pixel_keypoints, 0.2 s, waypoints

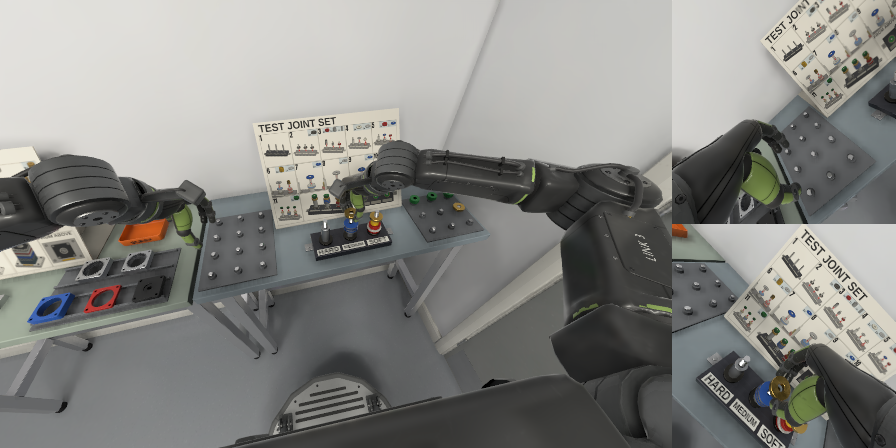R 41 -31 580, 0 67 74, -45 -66 60, 28, tips 15 24 124, 24 68 126, 7 68 125, -11 43 56, -22 42 51. L -281 13 472, 0 66 75, 9 75 -66, 53, tips 15 -13 124, 24 -81 126, 6 -81 125, -10 -40 66, -21 -39 59. Base. Head -10 48. Camera 1330, 0 -67 -75

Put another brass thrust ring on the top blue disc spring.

R519424504518488512512475496t501515496i499491498m500493498r500500500l501499501 L335441500361531495371487504t500500500i500500500m500500500r500500500l500500500 B500500500
